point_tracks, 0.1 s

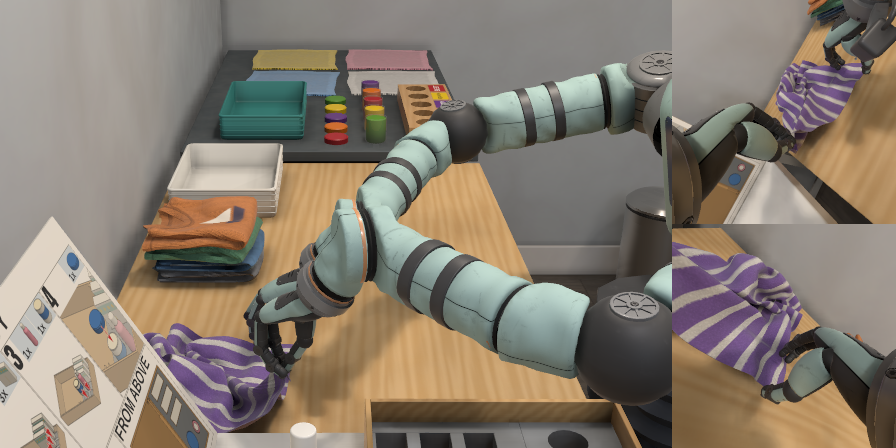R -78 160 1239, -4 91 40, -97 -14 21, 46, tips 13 10 105, 18 69 105, 4 68 105. L -56 164 1034, 0 92 39, 93 15 -35, 0, tips 14 -42 101, 18 -45 105, 5 -42 103. Base. Camera 662, 0 -92 -40
0: (280.0, 261.2, 1.191)
1: (301.6, 343.5, 1.233)
2: (255.7, 335.7, 1.246)
3: (0.013, 0.010, 0.105)
4: (0.018, 0.069, 0.105)
5: (0.004, 0.068, 0.105)
10: (283.9, 272.3, 0.987)
11: (294.4, 368.1, 1.031)
12: (278.6, 364.6, 1.038)
13: (0.014, -0.042, 0.101)
14: (0.018, -0.045, 0.105)
15: (0.005, -0.042, 0.103)
base: (0.000, 0.000, 0.000)

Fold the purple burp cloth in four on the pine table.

0: (279.6, 267.1, 1.193)
1: (301.1, 349.0, 1.235)
2: (255.6, 341.2, 1.248)
3: (0.013, 0.010, 0.104)
10: (283.8, 272.5, 0.987)
11: (294.4, 368.4, 1.031)
12: (278.5, 364.9, 1.038)
13: (0.018, -0.065, 0.087)
14: (0.016, -0.023, 0.093)
15: (0.004, -0.035, 0.099)
